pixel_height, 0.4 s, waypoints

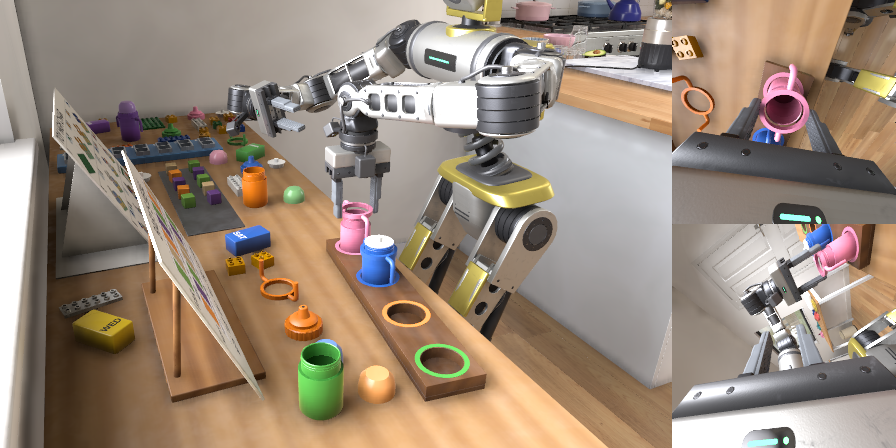R -82 314 1222, 66 1 -75, 20 96 18, 34. L 40 438 1031, -1 100 1, 93 0 36, 63. Base. Camera 543, 0 42 91, 100 -1 0

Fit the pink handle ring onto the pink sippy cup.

R295117229500500500500 L355212096500500500490
